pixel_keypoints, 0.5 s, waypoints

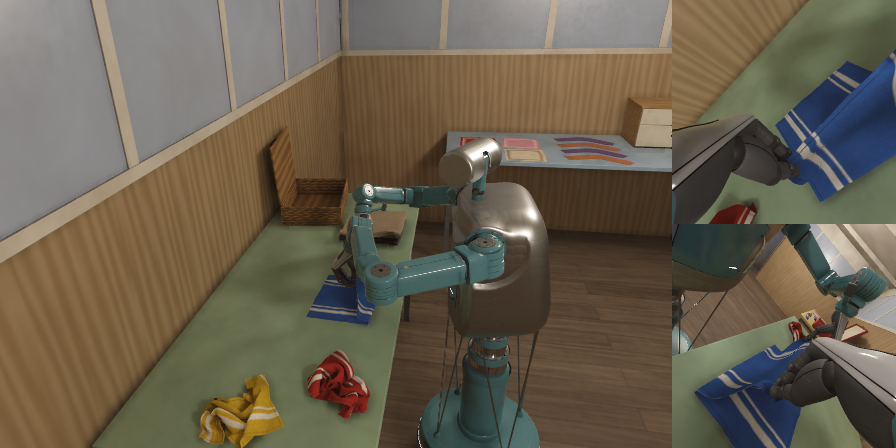R 110 99 1881, -5 96 28, -4 28 -96, 0, tips 10 46 123, 20 38 120, 5 57 128. L 52 200 1672, 35 88 33, 91 -24 -34, 0, tips 17 -38 125, 22 -51 126, 5 -43 123. Base. Camera 1040, -3 -90 -43

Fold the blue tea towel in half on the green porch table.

R522500510520544510520547510t511534480i499488492m500478489 L492551512508594511502597511t503460478i495529485m500509493 B500500500
